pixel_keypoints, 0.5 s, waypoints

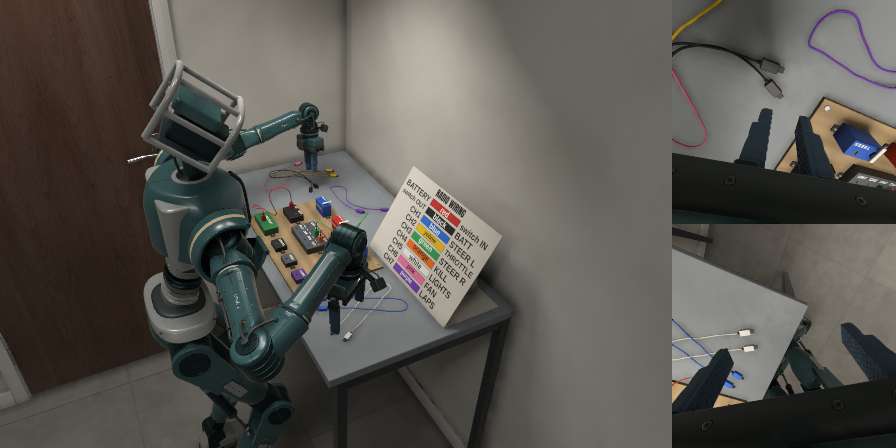R 27 204 1291, 0 82 57, -48 50 -72, 110. L -92 -210 2074, 3 91 41, 62 31 -72, 25. Base. Camera 1109, -1 -82 -57

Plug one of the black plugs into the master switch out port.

R511570500 L472372513479420510467420499 B500500500
